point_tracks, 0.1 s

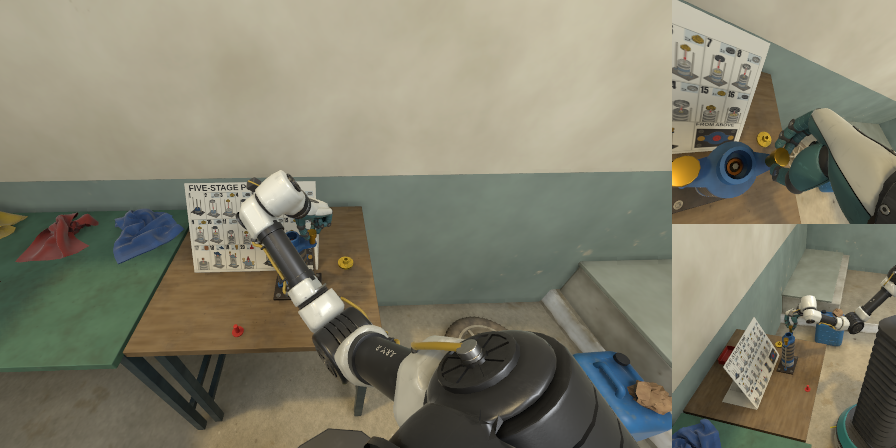R -67 22 760, 0 75 66, 54 -55 63, 20, tips 16 29 124, 23 64 125, 6 64 125, -10 40 63, -21 40 56. Base. Head -42 41. Camera 756, 0 -76 -65
0: (307.6, 194.8, 0.681)
1: (305.9, 235.4, 0.747)
2: (314.7, 227.0, 0.773)
3: (0.016, 0.029, 0.124)
4: (0.023, 0.064, 0.125)
5: (0.006, 0.064, 0.125)
6: (-0.010, 0.040, 0.063)
7: (-0.021, 0.040, 0.056)
base: (0.000, 0.000, 0.000)
head: (-0.728, 0.709)

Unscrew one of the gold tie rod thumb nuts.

0: (307.7, 194.4, 0.682)
1: (309.5, 234.0, 0.751)
2: (311.4, 227.8, 0.770)
3: (0.016, 0.040, 0.121)
4: (0.023, 0.060, 0.123)
5: (0.006, 0.058, 0.123)
6: (-0.010, 0.040, 0.060)
7: (-0.020, 0.040, 0.055)
